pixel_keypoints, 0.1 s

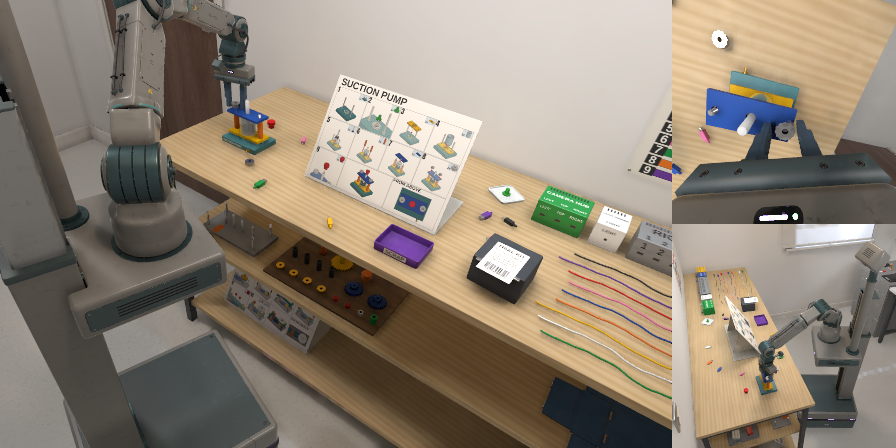R -309 -373 1462, -8 79 61, -96 -23 17, 35. Base. Camera 751, 7 -78 -62

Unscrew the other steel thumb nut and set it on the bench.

R398262501403321503397318498 B500500500
